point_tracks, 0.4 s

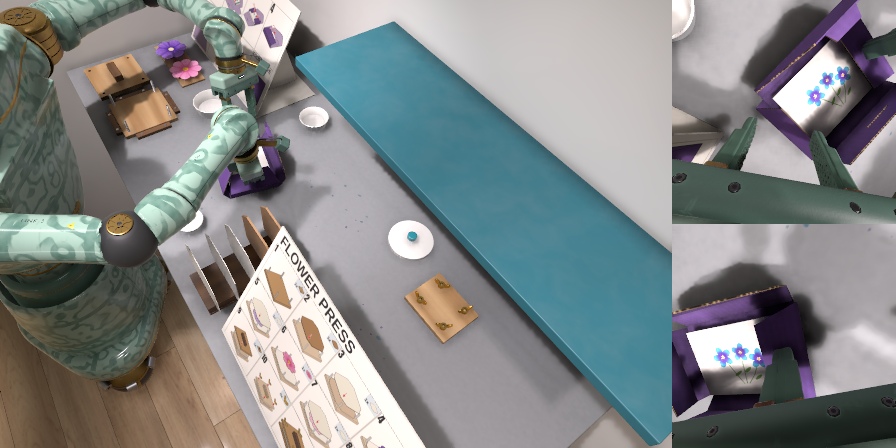R -194 -113 1059, 0 34 94, 34 88 -32, 0. L -235 -268 1124, 5 77 64, -58 54 -61, 61. Base. Camera 870, 5 -55 -83
0: (242.9, 150.0, 0.946)
1: (251.6, 171.4, 1.062)
2: (254.0, 178.6, 1.056)
10: (231.6, 68.4, 1.047)
11: (229.5, 122.4, 1.099)
12: (252.4, 109.5, 1.148)
base: (0.000, 0.000, 0.000)

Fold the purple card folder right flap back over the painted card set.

0: (243.8, 154.1, 0.949)
1: (252.5, 174.9, 1.065)
2: (254.9, 182.1, 1.059)
10: (234.6, 67.9, 1.037)
11: (235.1, 124.8, 1.078)
12: (252.7, 107.7, 1.148)
